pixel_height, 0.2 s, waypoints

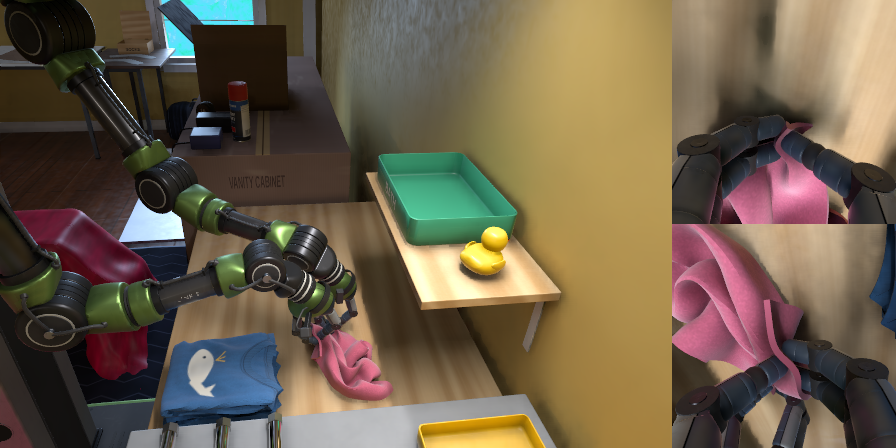R -21 699 708, 12 97 19, -99 12 2, 0, tips 0 -5 141, 12 7 144, -12 8 144. L 12 758 798, -3 100 -1, 98 3 20, 0, tips 0 6 141, 12 -8 144, -12 -8 144. Base. Camera 776, 1 51 86, 100 -2 0

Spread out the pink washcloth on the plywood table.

R318330088500498500500t500521487i500482491m500482491 L333318027499499499500t500480489i500518491m500518491 B500500500
